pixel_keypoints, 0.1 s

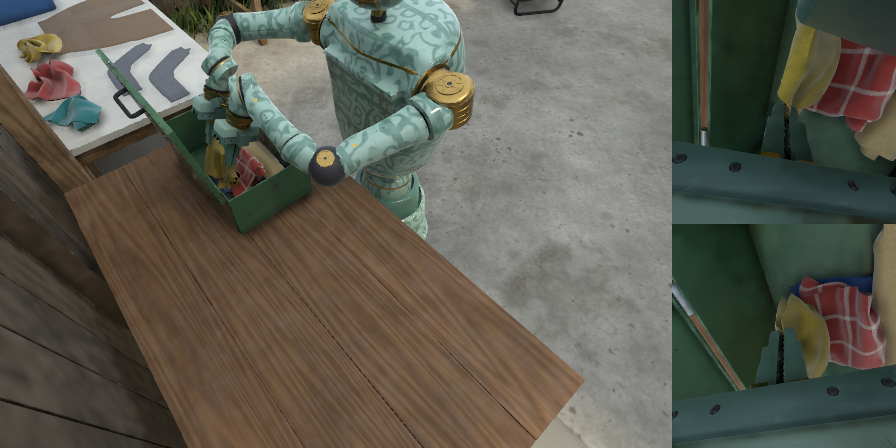R -363 -246 1093, -29 79 54, 73 -18 66, 3. L -295 -175 1042, -35 72 60, 70 -23 67, 3. Base. Camera 863, -2 -59 -81

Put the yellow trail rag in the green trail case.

R385312507382371516386370510 L408346507404401509400402515 B500500500
